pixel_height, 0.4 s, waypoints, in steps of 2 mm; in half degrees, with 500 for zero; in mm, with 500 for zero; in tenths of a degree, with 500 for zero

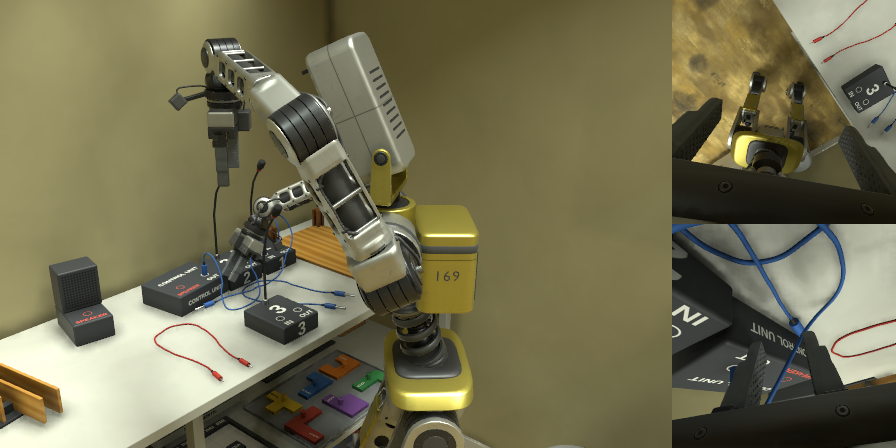R -296 813 1754, -49 82 -30, 51 -1 -86, 35. L -201 366 1251, 0 100 0, 2 0 100, 110. Base. Camera 1688, 0 35 94, 100 0 0

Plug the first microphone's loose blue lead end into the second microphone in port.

R229278431500500500491 L228169661 B500500500
